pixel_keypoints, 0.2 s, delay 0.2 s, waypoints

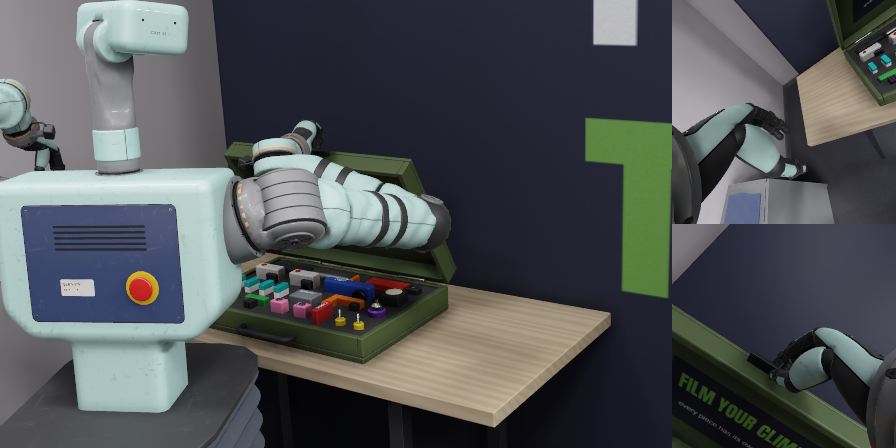R -46 -142 2029, 22 33 92, 32 -91 25, 3, tips 14 32 103, 19 47 105, 4 47 104. L -536 -70 1992, 6 96 28, -19 29 -94, 44, tips 13 -11 105, 18 -68 106, 3 -68 106. Base. Camera 780, -6 -96 -29

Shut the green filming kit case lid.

R432422476452447480454434478t499508497i498492497m500496499 L207349500208449499224435501t500500500i500500500m500500500 B501500500
